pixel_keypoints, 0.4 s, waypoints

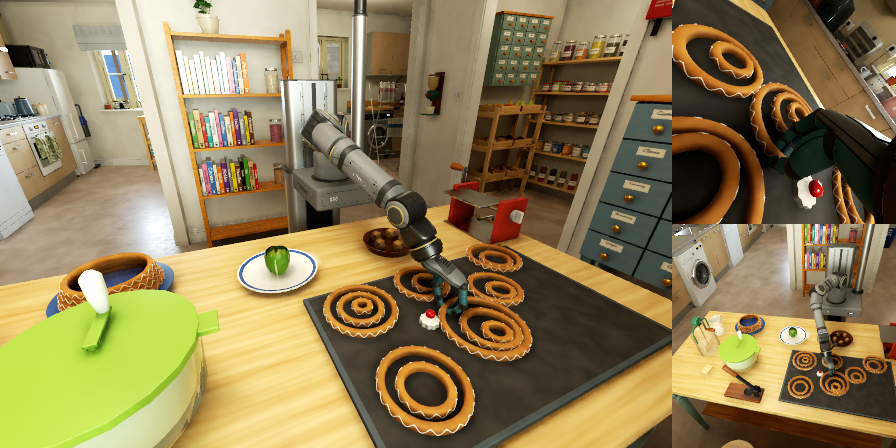R 228 168 618, 1 91 41, 75 27 -61, 8, tips 13 29 104, 17 49 104, 3 50 104. Base. Camera 433, -1 -91 -41

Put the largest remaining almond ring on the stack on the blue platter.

R619534488606608485615614492t502516494i500491496m500495498
